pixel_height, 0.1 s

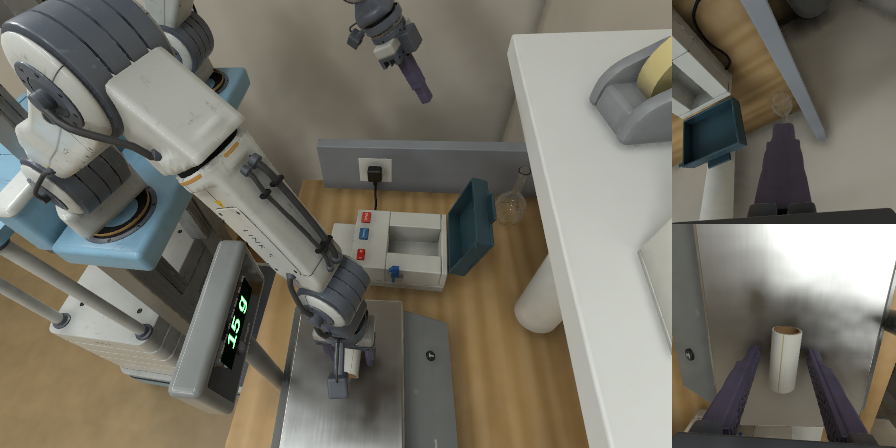R -44 606 184, 0 100 0, -99 0 16, 50. L 125 433 628, 48 87 -13, 48 -14 87, 0. Camera 729, -9 79 60, 99 12 0

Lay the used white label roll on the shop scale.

R349350150500500500500 L424094297
